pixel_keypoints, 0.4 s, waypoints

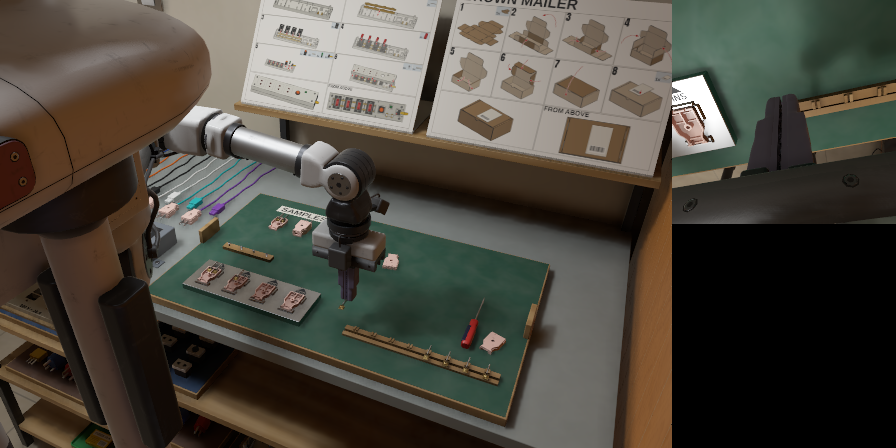R 22 115 988, 1 85 53, 90 22 -37, 0. Base. Camera 1505, 0 -84 -54

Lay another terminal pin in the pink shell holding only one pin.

R431475577430557572440562572 B500500500
